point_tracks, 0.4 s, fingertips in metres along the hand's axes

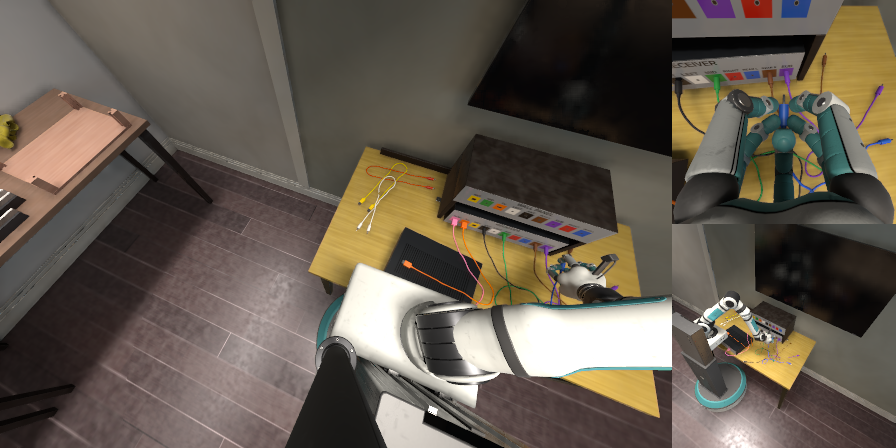R 743 146 733, 40 -25 88, 28 95 14, 21, tips 0 -24 146, 23 -8 147, 8 8 143, 12 -17 93, -10 -6 143. Base. Camera 1638, 0 -42 -91
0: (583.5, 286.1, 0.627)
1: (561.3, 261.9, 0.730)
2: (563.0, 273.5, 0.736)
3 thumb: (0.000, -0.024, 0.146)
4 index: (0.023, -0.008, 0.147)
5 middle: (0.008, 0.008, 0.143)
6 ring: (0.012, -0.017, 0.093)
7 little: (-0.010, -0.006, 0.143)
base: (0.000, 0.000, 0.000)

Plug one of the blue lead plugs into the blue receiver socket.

0: (555.6, 274.8, 0.700)
1: (534.7, 254.3, 0.807)
2: (535.9, 260.9, 0.812)
5 middle: (-0.003, -0.001, 0.135)
6 ring: (0.012, -0.017, 0.094)
7 little: (0.002, 0.002, 0.134)
